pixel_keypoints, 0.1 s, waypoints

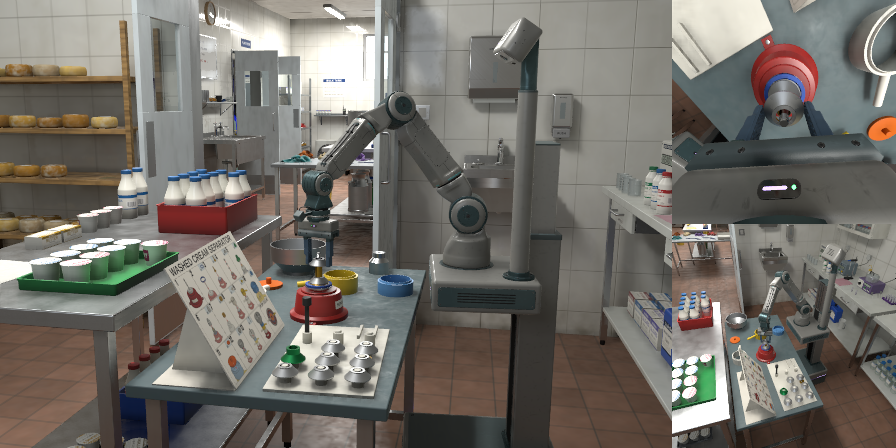R -49 106 1893, 1 98 18, -87 -8 49, 57. Base. Camera 609, 0 -98 -18

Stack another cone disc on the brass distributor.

R481508503493571504472567501
